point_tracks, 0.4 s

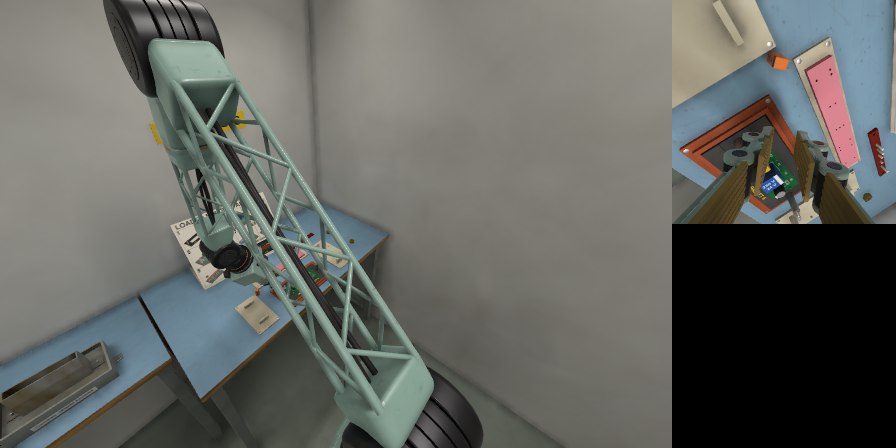R -249 223 969, 24 45 86, -26 -83 50, 28. Base. Camera 803, 0 -83 -56
0: (259.0, 269.5, 0.866)
1: (275.0, 283.2, 0.957)
2: (273.5, 272.2, 0.982)
base: (0.000, 0.000, 0.000)

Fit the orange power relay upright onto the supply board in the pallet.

0: (252.6, 275.9, 0.849)
1: (269.9, 284.7, 0.951)
2: (261.7, 277.4, 0.967)
